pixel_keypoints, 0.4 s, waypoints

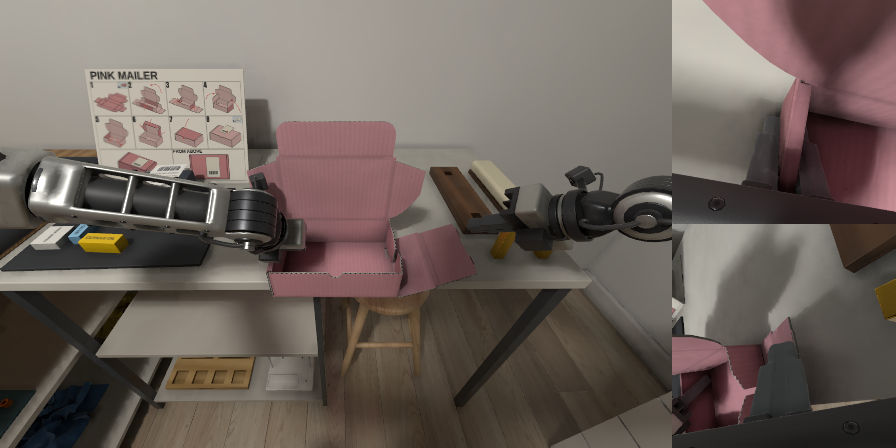R 251 2 475, -49 10 86, 77 50 39, 0. L -108 43 543, 0 25 97, 100 0 0, 9. Base. Head 0 40. Camera 1181, 0 -77 -64

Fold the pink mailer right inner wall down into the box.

R710537594631528564635537565 L432515509452532508442532508 B500500500
